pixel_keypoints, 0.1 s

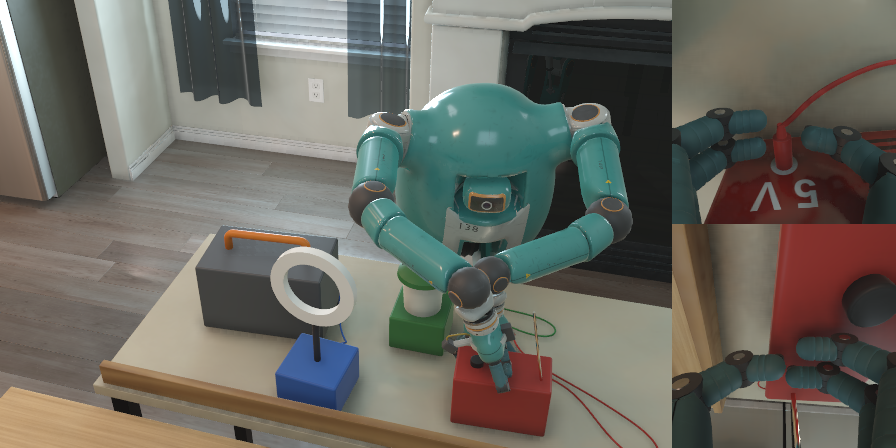R 313 294 1480, 36 79 50, 6 -55 83, 3, tips 0 -8 122, 12 16 125, -12 8 125. L 302 296 1632, 4 85 53, 93 16 -32, 24, tips 0 21 129, 12 -20 130, -12 -21 130. Base. Camera 2019, -3 -83 -56

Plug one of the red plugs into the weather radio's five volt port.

R648663498667745492665720504t500486507i500504507m500511505 L650641498658714497634706498t500501500i500500500m500499500 B500500500
